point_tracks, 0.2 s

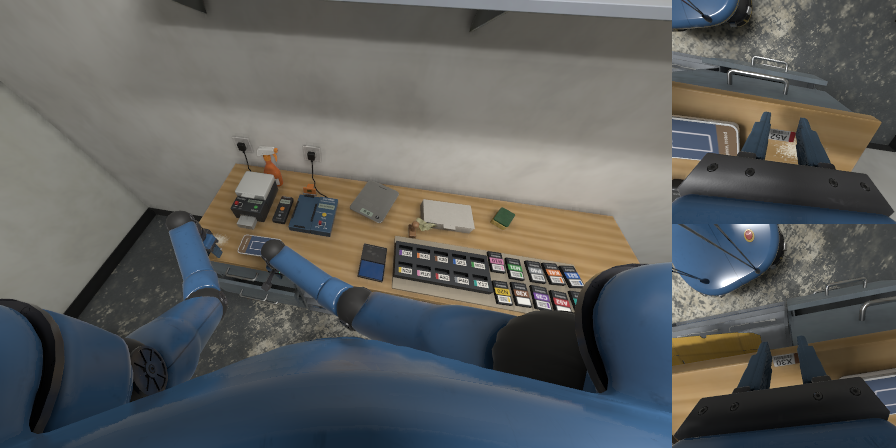R -194 206 886, 0 54 84, -98 -16 11, 37. L -491 114 897, 0 53 85, -98 -16 10, 37. Base. Camera 869, 0 -54 -84
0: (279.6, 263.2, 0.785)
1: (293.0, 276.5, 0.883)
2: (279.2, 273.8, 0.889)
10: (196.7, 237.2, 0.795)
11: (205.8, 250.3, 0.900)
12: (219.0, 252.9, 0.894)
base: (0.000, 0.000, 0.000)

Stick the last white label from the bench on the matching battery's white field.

0: (279.3, 260.4, 0.777)
1: (292.3, 274.0, 0.875)
2: (279.4, 271.5, 0.881)
10: (196.6, 237.2, 0.795)
11: (206.3, 250.5, 0.899)
12: (218.3, 252.8, 0.894)
